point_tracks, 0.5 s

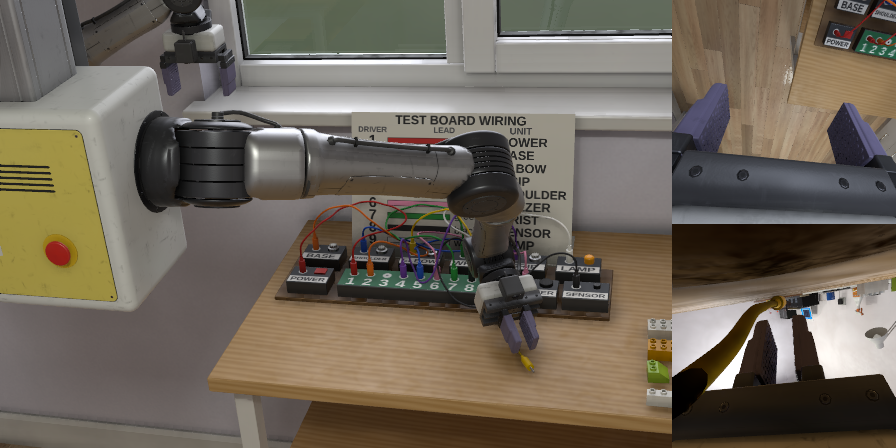R 300 185 1653, 24 79 -57, 97 -18 16, 18. L -236 -241 1808, 9 89 45, 96 4 -28, 94. Base. Camera 974, -9 -89 -45
0: (497.8, 277.3, 1.721)
1: (511.1, 341.0, 1.650)
2: (533.7, 336.3, 1.656)
10: (189.4, 17.9, 1.754)
11: (230.4, 85.2, 1.792)
12: (170.4, 84.9, 1.824)
base: (0.000, 0.000, 0.000)

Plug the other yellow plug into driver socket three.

0: (499.2, 289.1, 1.720)
1: (518.5, 352.2, 1.650)
2: (530.5, 349.5, 1.654)
10: (189.2, 17.5, 1.754)
11: (230.1, 84.8, 1.792)
12: (170.1, 84.4, 1.824)
